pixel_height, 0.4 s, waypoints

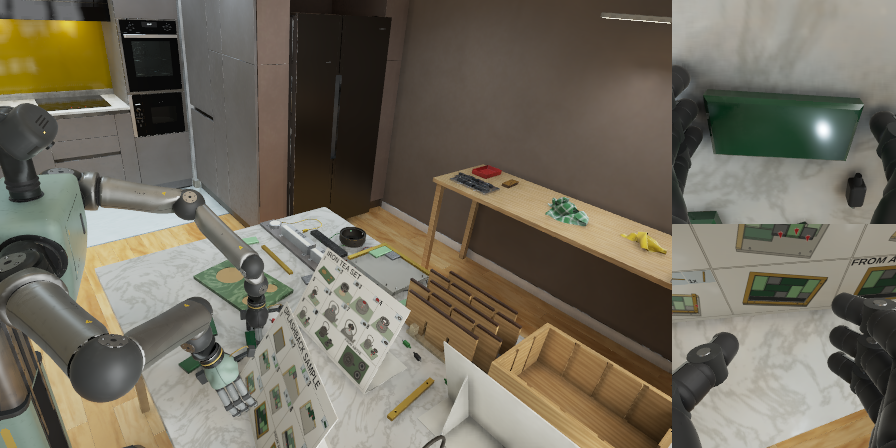R -179 926 761, 42 91 7, 34 -9 -94, 62, tips 0 -41 145, 23 39 147, 0 39 146, -23 39 147. L -199 1065 1108, -1 100 1, 27 1 -96, 119, tips 0 70 145, 23 -68 147, 0 -67 147, -23 -67 147. Base. Camera 1080, 3 47 88, 100 -7 0

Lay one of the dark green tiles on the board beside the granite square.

R241394154500500500501t500500500i500500500m500500500r500500500 L256338014501500500467t500486500i500516500m500510500r500516500 B500500500
